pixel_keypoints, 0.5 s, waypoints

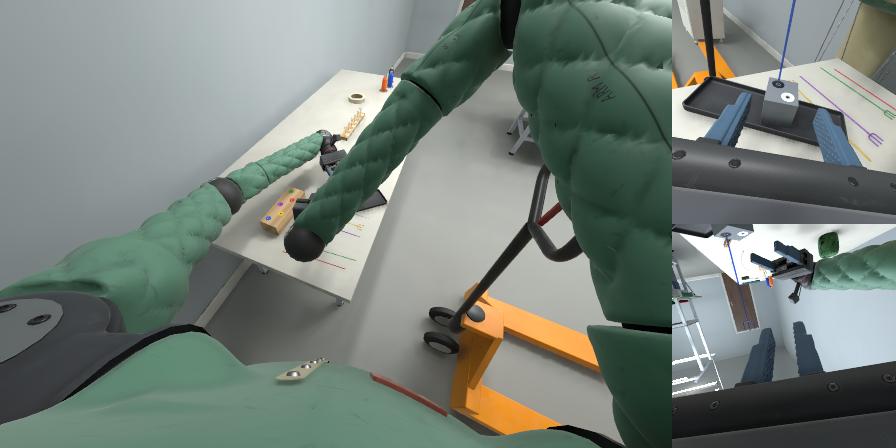R -33 -88 644, 16 -60 78, -99 -10 13, 22. L 33 -181 887, 43 84 -33, -90 35 -28, 68. Camera 669, 0 -62 -78

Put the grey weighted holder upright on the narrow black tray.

done
